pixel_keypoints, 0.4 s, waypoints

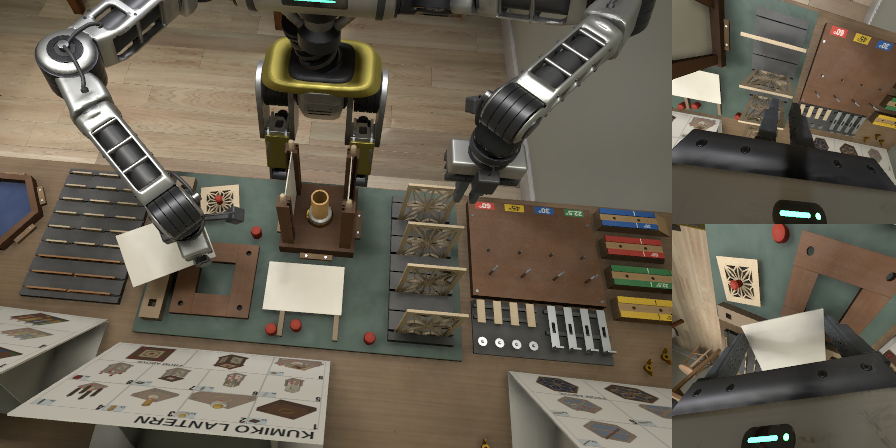R -270 20 875, -15 18 97, 38 92 -11, 103. L 222 -49 774, -3 45 89, 100 9 -1, 16. Base. Camera 1746, 3 -45 -89

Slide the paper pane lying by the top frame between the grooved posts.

R332498451357456456344543467 L641369465623440470596436461 B500500500
